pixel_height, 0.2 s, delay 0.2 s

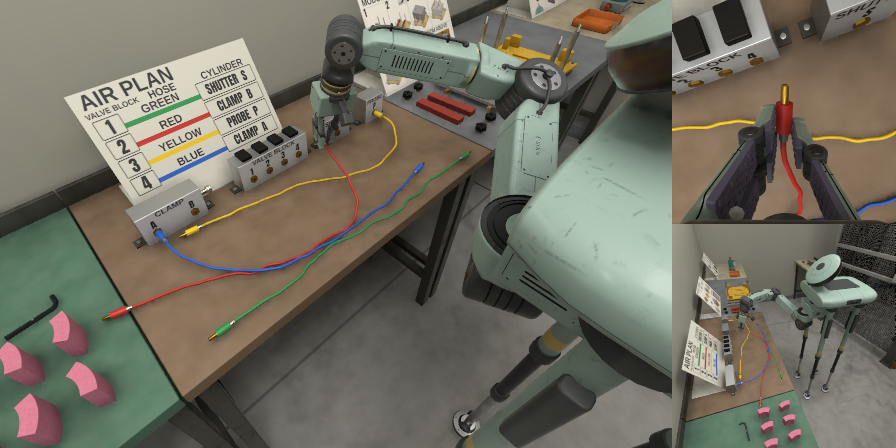R -39 492 728, -19 96 20, 90 9 41, 13. Base. Camera 608, -2 74 67, 100 2 0

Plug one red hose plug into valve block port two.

R299147113477474494487 B500500500
